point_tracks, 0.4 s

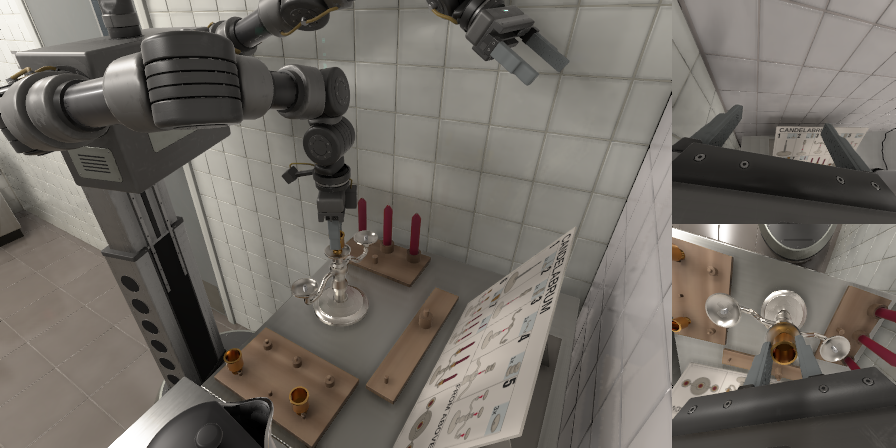R 0 28 773, 5 83 55, 9 -55 83, 32. L 323 -242 590, 61 75 -24, -72 40 -57, 110. Camera 1507, -5 -84 -54
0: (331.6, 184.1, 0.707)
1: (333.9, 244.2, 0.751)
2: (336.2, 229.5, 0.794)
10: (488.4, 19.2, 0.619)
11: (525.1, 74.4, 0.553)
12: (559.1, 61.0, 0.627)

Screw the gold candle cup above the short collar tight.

0: (331.3, 184.1, 0.706)
1: (333.3, 246.7, 0.744)
2: (336.2, 227.7, 0.799)
10: (488.4, 19.2, 0.619)
11: (525.1, 74.6, 0.552)
12: (559.1, 61.0, 0.627)
